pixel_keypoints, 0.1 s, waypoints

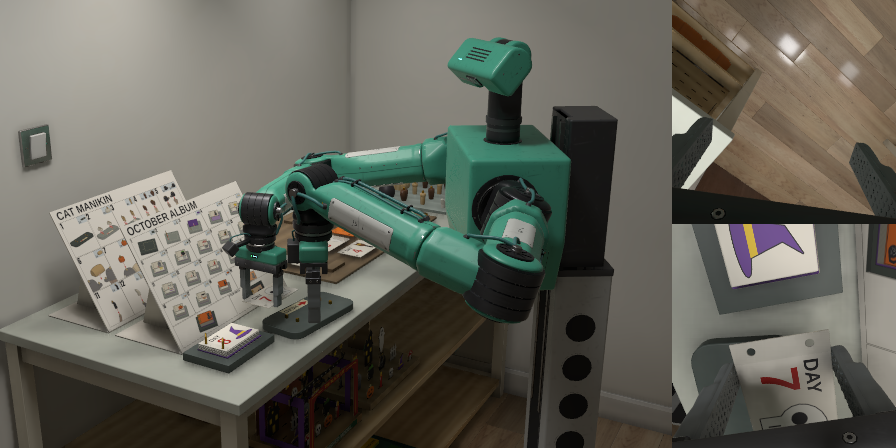R -167 165 1997, 0 95 32, -87 -16 47, 73. L -38 136 1555, 0 95 32, 2 32 -95, 110. Base. Camera 876, 0 -95 -32

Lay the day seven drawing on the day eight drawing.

R417539487435621487403609486 L477518500477637500477592500 B500500500
